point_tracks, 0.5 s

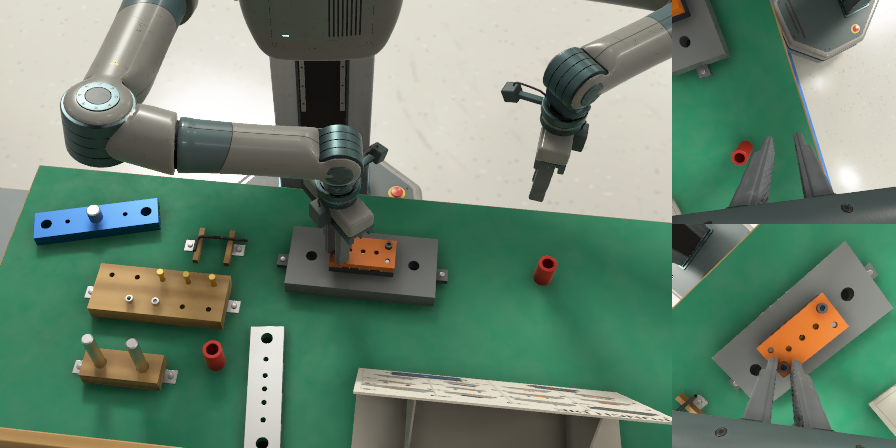R 2 46 1401, 0 56 83, 57 68 -46, 18. L 346 -65 1406, 0 56 83, 28 -79 54, 28. Base. Camera 2117, 0 -56 -83
0: (336.7, 209.3, 1.302)
1: (329.8, 241.9, 1.410)
2: (342.8, 257.7, 1.393)
10: (553.1, 139.3, 1.307)
11: (540.0, 174.0, 1.419)
12: (535.9, 195.5, 1.394)
base: (0.000, 0.000, 0.000)

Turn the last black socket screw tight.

0: (336.9, 209.3, 1.302)
1: (325.9, 252.5, 1.398)
2: (347.6, 247.0, 1.404)
10: (553.1, 139.3, 1.307)
11: (540.1, 174.1, 1.420)
12: (535.9, 195.5, 1.394)
